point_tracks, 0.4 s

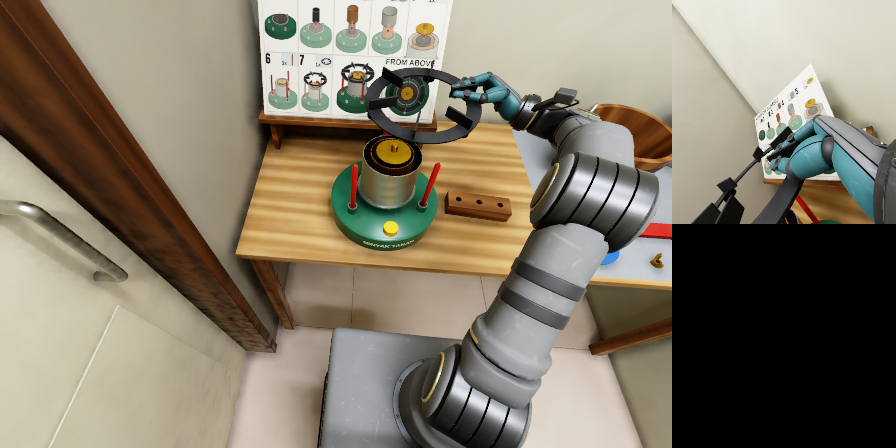R 226 -247 577, -99 10 -5, -11 -90 43, 0, tips 12 33 104, 18 43 106, 6 43 104. Base. Head 6 56. Camera 1364, 0 -55 -83
0: (518.6, 85.4, 0.582)
1: (457.8, 94.3, 0.572)
2: (454.8, 86.6, 0.581)
3: (0.012, 0.033, 0.104)
4: (0.018, 0.043, 0.106)
5: (0.006, 0.043, 0.104)
base: (0.000, 0.000, 0.000)
head: (0.103, 0.983)

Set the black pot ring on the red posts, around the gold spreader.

0: (474.5, 96.4, 0.626)
1: (426.2, 115.8, 0.597)
2: (421.0, 108.6, 0.604)
3: (0.021, 0.074, 0.073)
4: (0.014, 0.011, 0.084)
5: (0.004, 0.031, 0.097)
base: (0.000, 0.000, -0.001)
head: (0.104, 0.983)
